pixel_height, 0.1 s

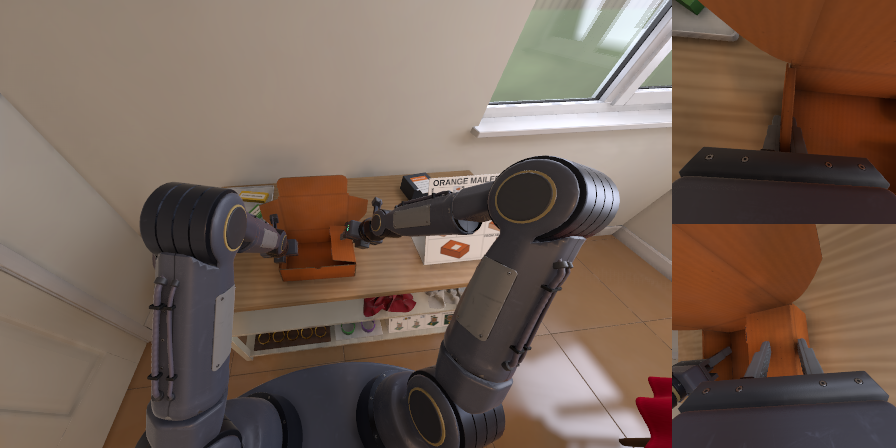R 45 580 485, -38 80 46, 91 41 5, 39. L -182 655 477, -4 89 46, 100 0 9, 9. Base. Head -8 47. Camera 678, 0 73 69, 100 0 0

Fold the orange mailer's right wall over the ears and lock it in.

R347242068499500482502 L285254017501502500491 B500500500
